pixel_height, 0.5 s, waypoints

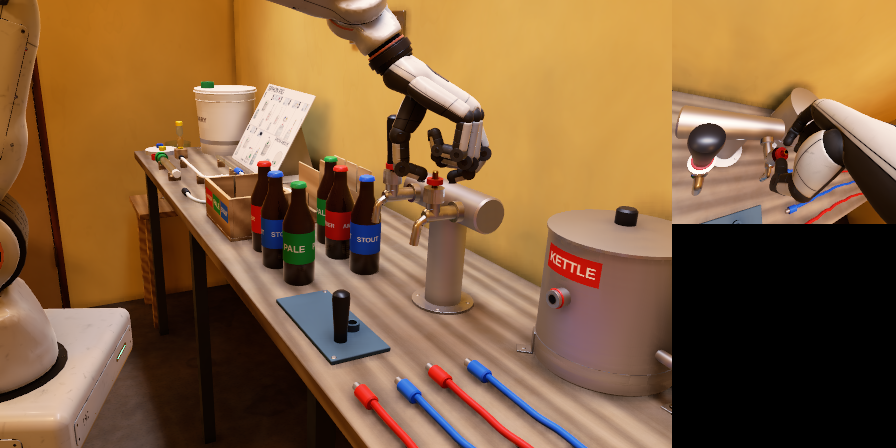R 157 226 890, -2 100 -1, 99 2 -12, 14, tips 24 41 155, 25 91 156, 9 62 105, -14 57 93, -30 55 85. Base. Camera 467, 0 31 95, 100 -1 0

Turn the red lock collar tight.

R437182242502437499501t501500500i500500500m500500500r500500500l501500500 B500500500
